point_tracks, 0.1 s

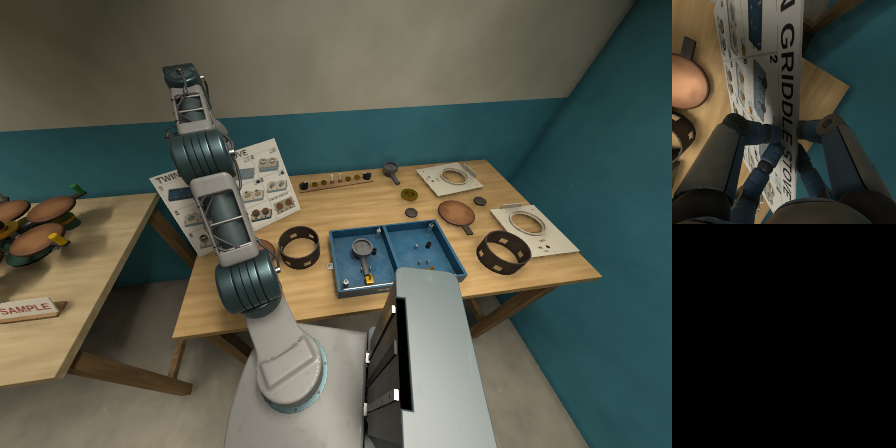R -398 -215 796, -7 55 83, 18 -82 55, 18, tips 0 -16 153, 21 0 157, 0 22 158, -15 0 153. Base. Head -83 49. Camera 714, 0 -66 -75
0: (205.8, 129.8, 0.696)
1: (217.0, 164.3, 0.786)
2: (222.1, 156.9, 0.807)
3: (0.000, -0.016, 0.153)
4: (0.021, 0.000, 0.157)
5: (0.000, 0.022, 0.158)
6: (-0.015, 0.000, 0.153)
base: (0.000, 0.000, 0.000)
head: (-1.440, 0.851)

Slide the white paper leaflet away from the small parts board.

0: (205.7, 129.2, 0.692)
1: (214.8, 166.7, 0.775)
2: (223.8, 152.9, 0.812)
3: (0.000, -0.038, 0.156)
4: (0.040, 0.000, 0.156)
5: (0.000, 0.041, 0.157)
6: (-0.037, 0.000, 0.156)
